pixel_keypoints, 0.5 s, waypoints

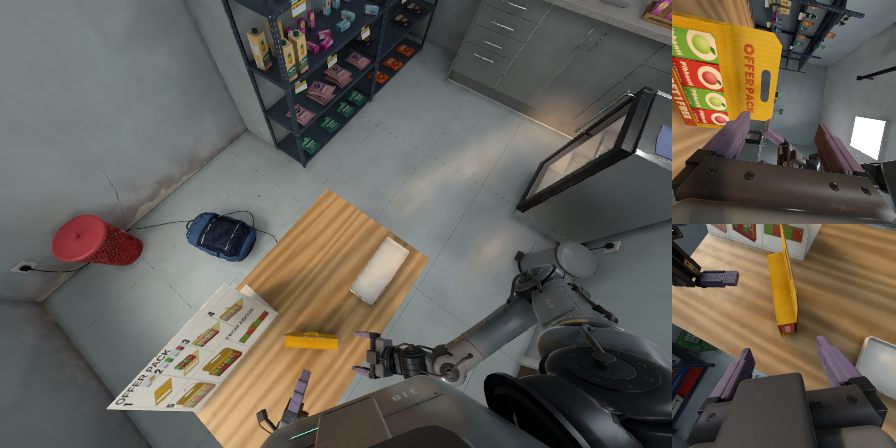R 73 416 736, -64 24 73, 6 -93 36, 90. L -98 477 687, 33 -89 31, 0 -33 -94, 90. Base. Head -17 69. Camera 1009, 0 -36 -93

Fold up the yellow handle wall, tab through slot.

done
